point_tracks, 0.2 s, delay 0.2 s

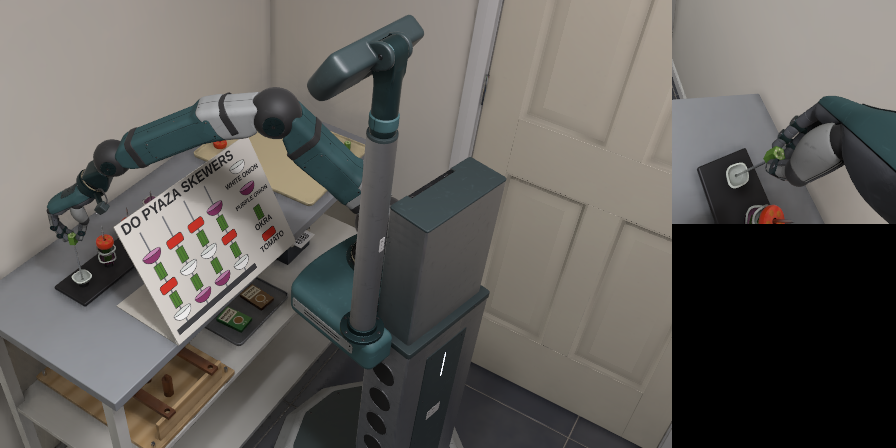R -576 24 1714, -5 75 66, -100 -7 0, 10, tips 15 32 124, 21 60 125, 4 54 125. Base. Camera 1345, 5 -75 -66
0: (61.2, 191.3, 1.635)
1: (77.8, 234.6, 1.714)
2: (64.2, 233.6, 1.714)
3: (0.015, 0.032, 0.124)
4: (0.021, 0.060, 0.125)
5: (0.004, 0.054, 0.125)
base: (0.000, 0.000, 0.000)

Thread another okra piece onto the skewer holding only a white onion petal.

0: (62.6, 193.6, 1.641)
1: (76.8, 236.4, 1.720)
2: (67.7, 235.8, 1.720)
3: (0.016, 0.039, 0.122)
4: (0.021, 0.055, 0.124)
5: (0.005, 0.051, 0.124)
